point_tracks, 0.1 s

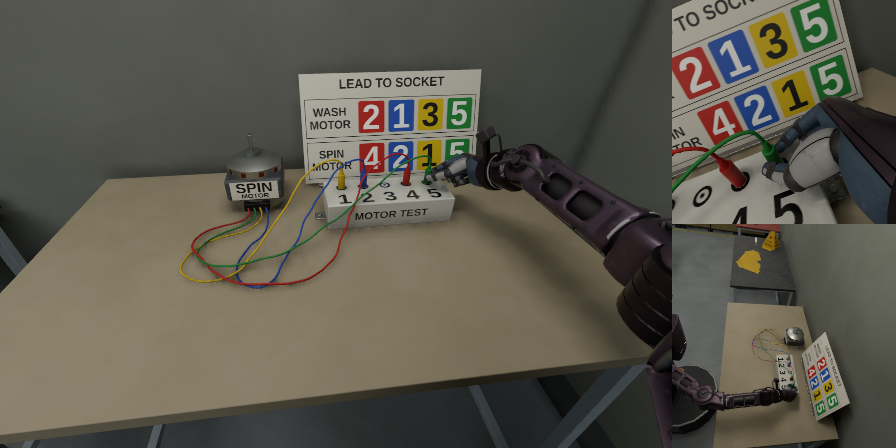R 197 -100 677, -79 24 56, 40 -49 77, 7, tips 16 25 104, 14 52 106, 5 37 53, -8 37 47, -18 35 43. Base. Head -1 35. Camera 385, 0 -81 -58
0: (492.7, 153.6, 0.610)
1: (429.7, 177.0, 0.667)
2: (431.9, 172.1, 0.688)
3: (0.016, 0.025, 0.104)
4: (0.014, 0.052, 0.106)
5: (0.005, 0.037, 0.053)
6: (-0.008, 0.037, 0.047)
7: (-0.018, 0.035, 0.043)
base: (0.000, 0.000, 0.000)
head: (-0.013, 0.619)

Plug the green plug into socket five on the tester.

0: (502.7, 150.5, 0.600)
1: (437.3, 175.8, 0.652)
2: (440.4, 168.3, 0.683)
3: (0.014, 0.017, 0.104)
4: (0.013, 0.061, 0.105)
5: (0.005, 0.037, 0.059)
6: (-0.008, 0.035, 0.051)
7: (-0.018, 0.034, 0.046)
